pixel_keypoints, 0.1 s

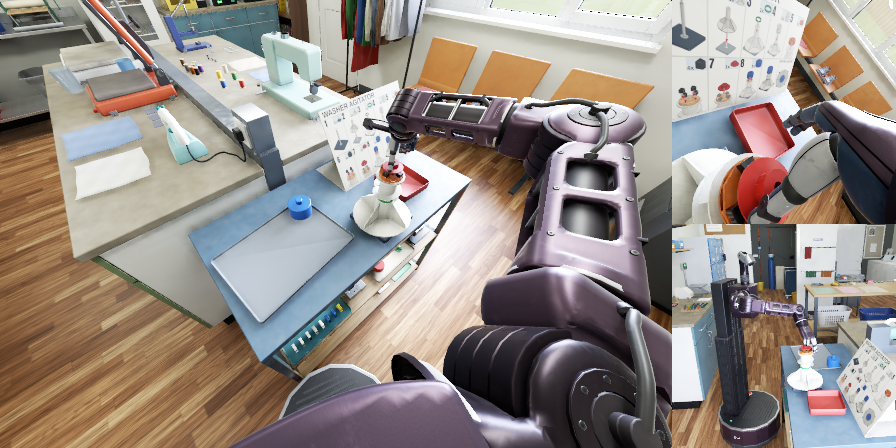R 168 -188 642, 0 63 78, 41 -71 57, 81, tips 10 -13 102, 20 89 104, 6 90 105, -8 34 55, -18 33 50. Base. Head -22 51. Camera 1421, 0 -62 -78

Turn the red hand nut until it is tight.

R560333532548408533555381524t502503502i500500500m500500500r500500500l500500499 B500500500
